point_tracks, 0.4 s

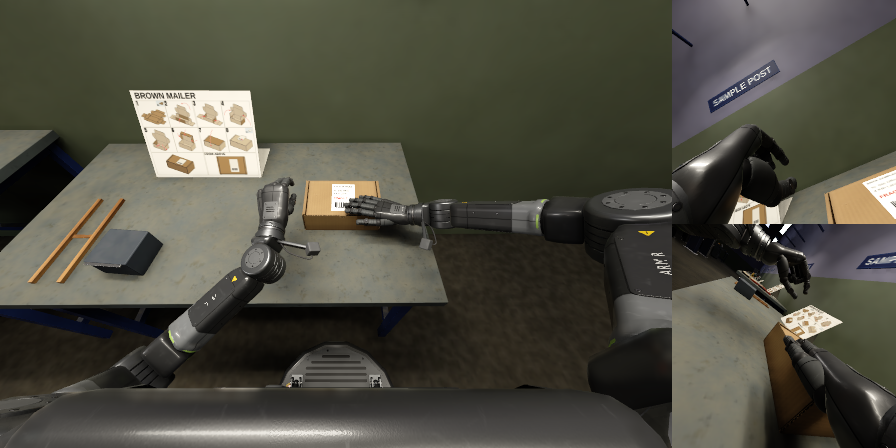R 109 10 719, -41 41 81, -84 -51 -17, 29, tips 55 104 74, 27 143 97, 4 153 102, -18 145 97, -40 123 85. L -118 -90 600, 14 -40 91, 10 92 39, 9, tips 15 -29 124, 15 -64 125, 7 -44 74, -10 -41 66, -21 -39 59. Base. Head 0 52. Camera 616, 0 -59 -80
0: (392.1, 209.1, 0.622)
1: (375.2, 230.1, 0.723)
2: (362.7, 222.3, 0.715)
3: (0.055, 0.104, 0.074)
4: (0.027, 0.143, 0.097)
5: (0.004, 0.153, 0.102)
6: (-0.018, 0.145, 0.097)
7: (-0.040, 0.123, 0.085)
10: (274.0, 203.5, 0.491)
11: (292.1, 194.6, 0.606)
12: (290.2, 184.0, 0.595)
13: (0.015, -0.029, 0.124)
14: (0.015, -0.064, 0.125)
15: (0.007, -0.044, 0.074)
16: (-0.010, -0.041, 0.066)
17: (-0.021, -0.039, 0.059)
base: (0.000, 0.000, 0.000)
head: (0.000, 0.908)

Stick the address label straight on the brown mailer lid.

0: (391.1, 212.8, 0.634)
1: (374.6, 233.1, 0.735)
2: (362.3, 225.5, 0.727)
3: (0.056, 0.105, 0.075)
5: (0.004, 0.154, 0.101)
10: (274.1, 203.5, 0.491)
11: (292.1, 194.6, 0.606)
12: (290.2, 184.0, 0.595)
13: (0.015, -0.030, 0.124)
head: (-0.002, 0.907)
